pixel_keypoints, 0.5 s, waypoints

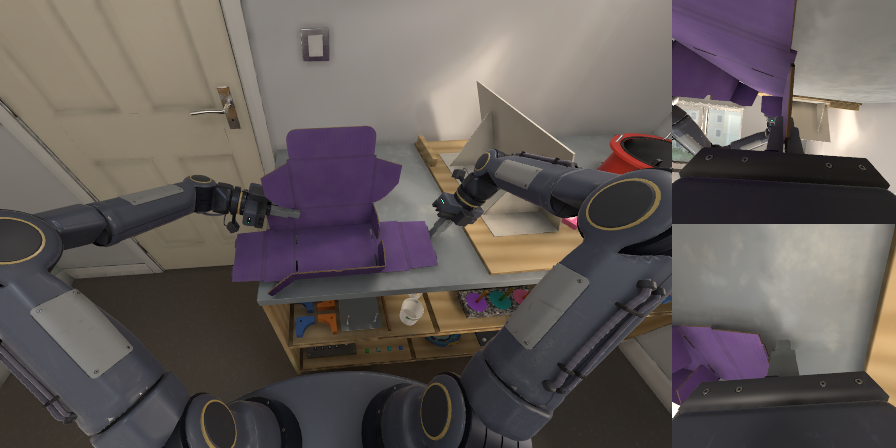R 277 23 702, -35 65 67, 93 17 32, 0. L -105 -31 645, 94 17 31, -10 -72 69, 2. Base. Head -4 48. Camera 559, 0 -67 -74

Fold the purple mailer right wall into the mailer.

R631474521588506480592511488 L411473515459482509458488518 B500500500
